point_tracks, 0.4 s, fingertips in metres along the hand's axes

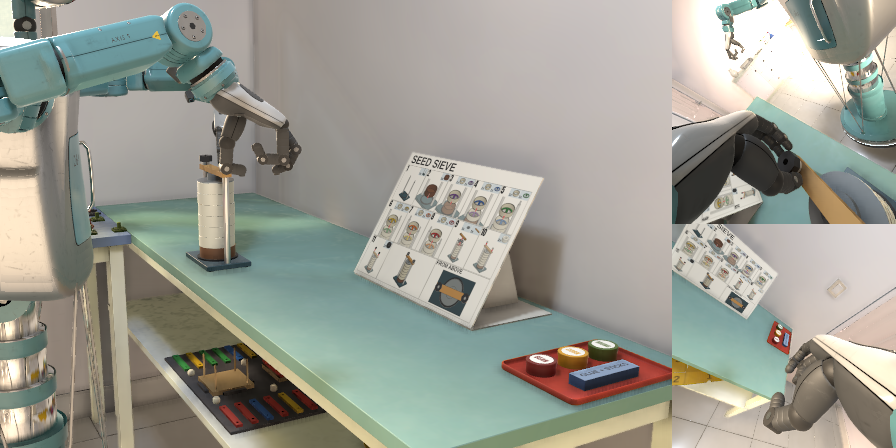R -108 -64 1111, 0 98 22, 97 -5 24, 21, tips 16 21 106, 17 72 107, 6 44 74. L -264 -148 1856, -1 98 22, -23 -22 95, 34, tips 14 -22 124, 24 -72 126, 6 -71 125. Base. Camera 1273, 0 -98 -21
0: (257.0, 91.3, 1.085)
1: (243.8, 178.1, 1.106)
2: (273.1, 177.1, 1.116)
3 thumb: (0.016, 0.021, 0.106)
4 index: (0.017, 0.072, 0.107)
5 middle: (0.006, 0.044, 0.074)
10: (221.4, 108.5, 1.830)
11: (221.7, 158.3, 1.882)
12: (223.9, 161.6, 1.830)
13 thumb: (0.014, -0.022, 0.124)
14 index: (0.024, -0.072, 0.126)
15 middle: (0.006, -0.071, 0.125)
base: (0.000, 0.000, 0.000)

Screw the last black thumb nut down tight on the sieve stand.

0: (256.7, 91.1, 1.084)
1: (243.4, 177.9, 1.105)
2: (273.0, 176.9, 1.115)
3 thumb: (0.016, 0.021, 0.107)
4 index: (0.016, 0.072, 0.107)
10: (221.9, 108.0, 1.828)
11: (212.3, 158.6, 1.869)
12: (234.5, 160.4, 1.840)
13 thumb: (0.015, -0.017, 0.125)
14 index: (0.024, -0.076, 0.126)
15 middle: (0.006, -0.077, 0.126)
